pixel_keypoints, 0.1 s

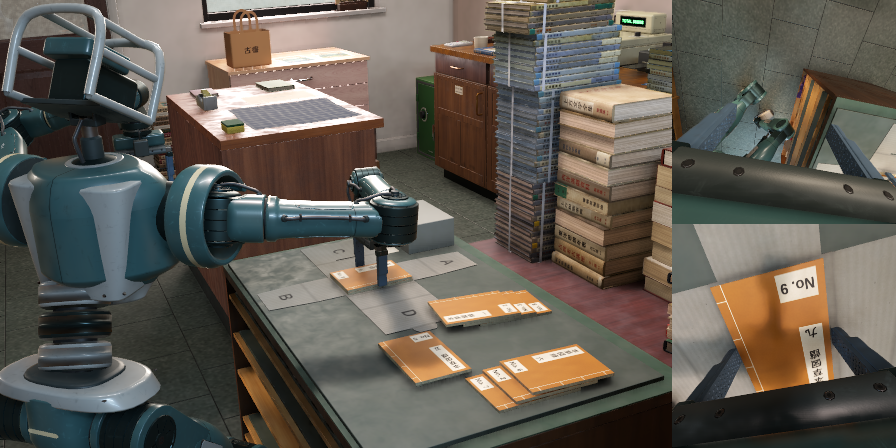R 78 106 1740, 5 94 34, -37 -29 88, 110. L -442 -90 1792, 5 94 34, 93 -16 32, 110. Base. Camera 726, -5 -94 -34

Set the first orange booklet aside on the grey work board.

R531492499546582499522552499 B500500500
